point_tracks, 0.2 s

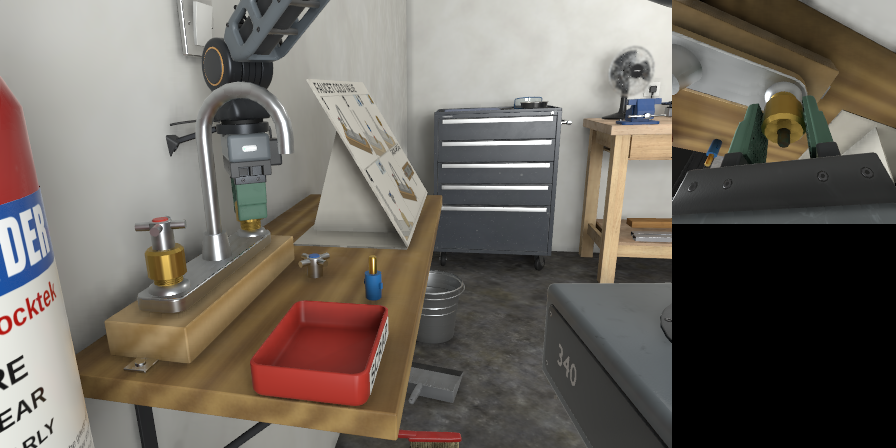R -121 -24 674, 4 96 26, -31 -24 92, 37. Base. Camera 240, -4 -96 -26
0: (241.2, 118.9, 0.642)
1: (252.0, 210.2, 0.648)
2: (246.0, 201.9, 0.700)
base: (0.000, 0.000, 0.000)

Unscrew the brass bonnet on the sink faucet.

0: (240.3, 119.1, 0.641)
1: (261.8, 210.3, 0.646)
2: (235.9, 202.4, 0.700)
